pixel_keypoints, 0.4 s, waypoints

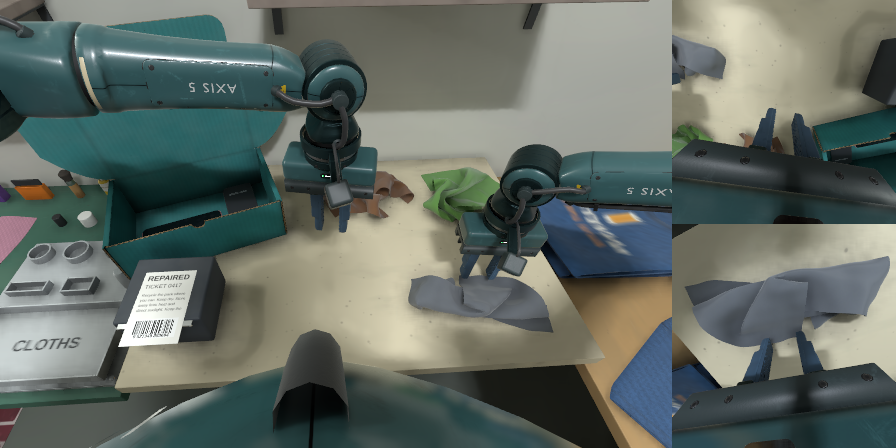R 245 80 560, 1 67 74, -100 -4 4, 34. L -7 -4 481, 0 66 75, -99 -10 8, 24. Base. Head -3 48. Camera 497, 0 -67 -74

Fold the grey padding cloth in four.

R665510517653577516623575516 L494395500
